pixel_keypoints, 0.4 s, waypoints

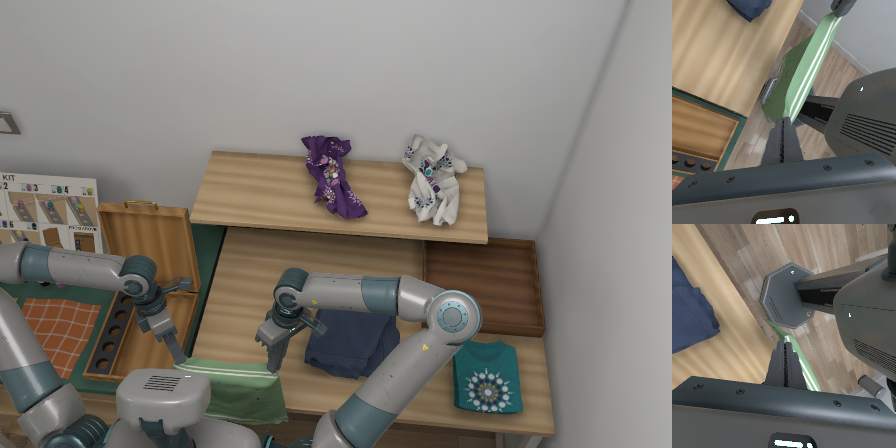R -146 334 1450, -22 77 60, -64 35 -68, 2. L -374 317 1466, 20 80 57, 47 43 -77, 3. Base. Camera 1637, -1 -64 -76

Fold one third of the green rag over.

R448650519445691524436700522 L329635519351688522346677524 B500500500
